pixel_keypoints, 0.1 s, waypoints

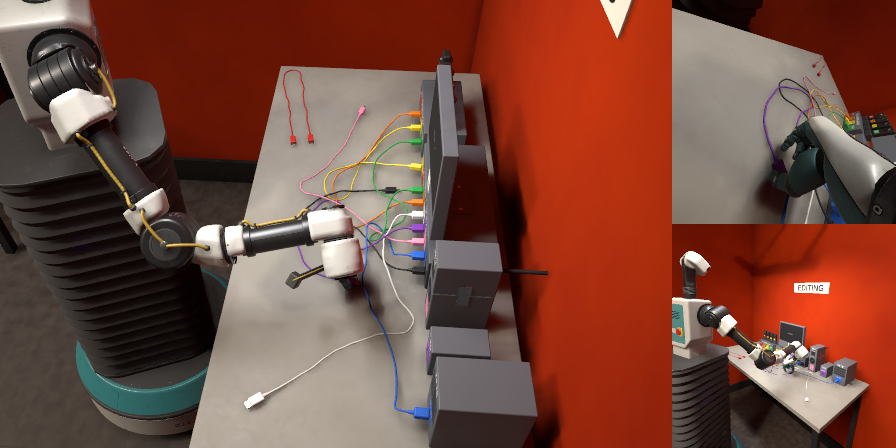R 16 114 1356, 25 60 76, -30 -70 65, 19, tips 15 23 124, 15 71 126, 6 43 73, -10 41 63, -22 40 57. Base. Camera 1089, 0 -68 -73

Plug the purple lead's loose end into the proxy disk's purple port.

R492521492509581490504558494t500500500i500500500m500501502r500500503l501499502 B501500500
